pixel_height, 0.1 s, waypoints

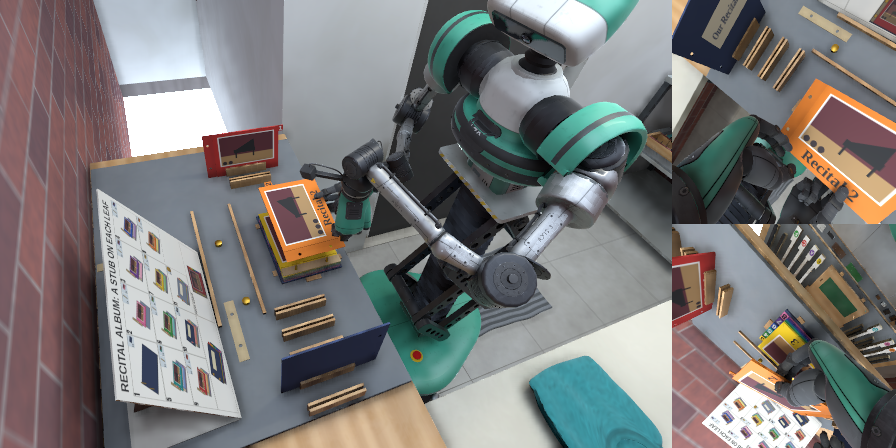R 34 744 756, -90 -13 -41, -19 98 10, 0, tips 15 41 124, 23 55 125, 6 55 125, -10 43 56, -22 42 51. L 82 711 655, -8 76 65, -8 -65 76, 18, tips 15 -31 125, 23 -63 125, 6 -63 126, -10 -40 66, -22 -40 59. Base. Camera 868, 8 74 67, 99 -11 0

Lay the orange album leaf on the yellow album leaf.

R318197123500500500500t504524489i498488495m499487493r500500500l501499501 L337219155500500500501t499500500m500500499r500500500l500500500 B500500500
